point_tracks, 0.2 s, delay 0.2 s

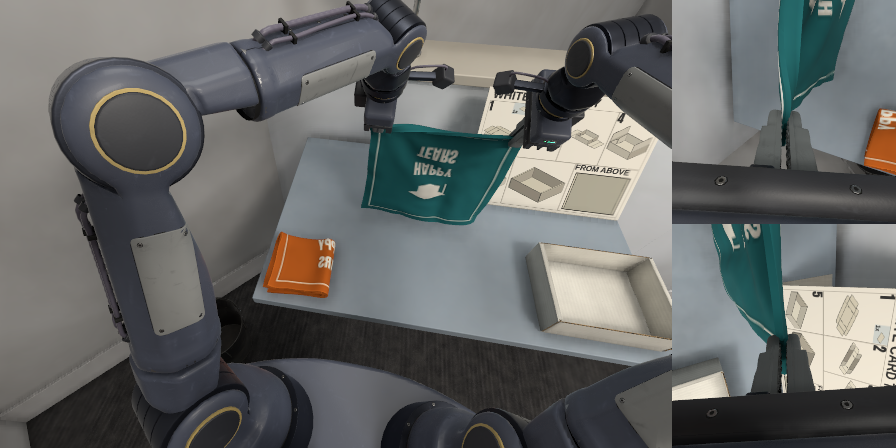R 336 -159 582, 7 18 98, 16 -97 16, 4. L 84 -194 608, 7 18 98, -16 97 -17, 4. Base. Camera 694, 0 -59 -81
0: (556.0, 101.6, 0.465)
1: (515.5, 143.6, 0.580)
2: (516.3, 131.4, 0.584)
10: (382.7, 84.7, 0.491)
11: (377.2, 128.6, 0.606)
12: (378.9, 117.2, 0.610)
base: (0.000, 0.000, 0.000)

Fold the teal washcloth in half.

0: (555.5, 103.7, 0.466)
1: (515.3, 144.7, 0.581)
2: (515.9, 134.8, 0.585)
10: (381.9, 87.3, 0.491)
11: (376.7, 129.8, 0.607)
12: (378.1, 120.3, 0.611)
